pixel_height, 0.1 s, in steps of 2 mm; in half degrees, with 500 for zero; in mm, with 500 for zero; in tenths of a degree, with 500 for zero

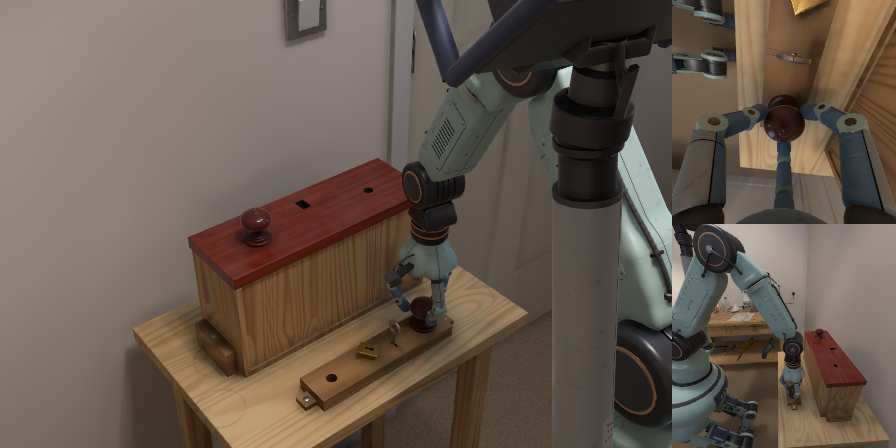R 139 887 1014, 0 100 0, -30 0 95, 44, tips 0 -29 147, 26 15 147, -26 15 147. Base. Camera 1673, -1 58 82, 100 1 0

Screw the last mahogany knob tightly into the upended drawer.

R423306393500500500483t500514495i483490492m517491493
